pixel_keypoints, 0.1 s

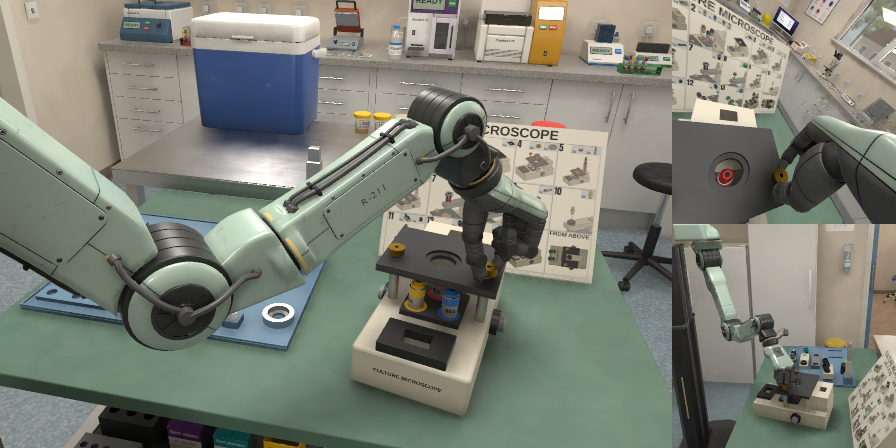R 223 58 765, -1 89 46, 90 -19 39, 9, tips 15 36 149, 23 74 151, 8 54 84, -14 50 75. Camera 561, 3 -89 -45

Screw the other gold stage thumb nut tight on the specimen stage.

R665445500646561502658556498t504499499i497501499m500500499r500500500
